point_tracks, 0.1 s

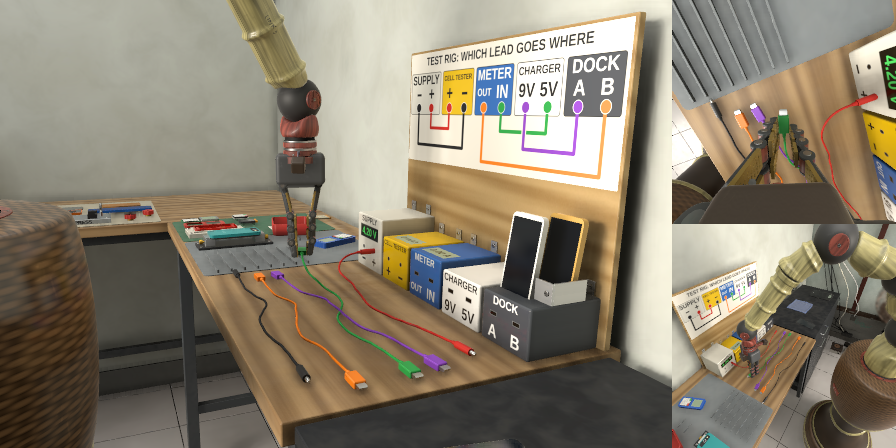R -67 41 1081, 1 98 21, 100 -2 6, 16. Base. Camera 328, 0 -98 -20
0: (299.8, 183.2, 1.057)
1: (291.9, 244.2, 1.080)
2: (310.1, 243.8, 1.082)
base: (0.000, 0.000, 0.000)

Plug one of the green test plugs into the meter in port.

0: (306.5, 179.3, 1.041)
1: (302.0, 240.8, 1.069)
2: (312.1, 241.4, 1.063)
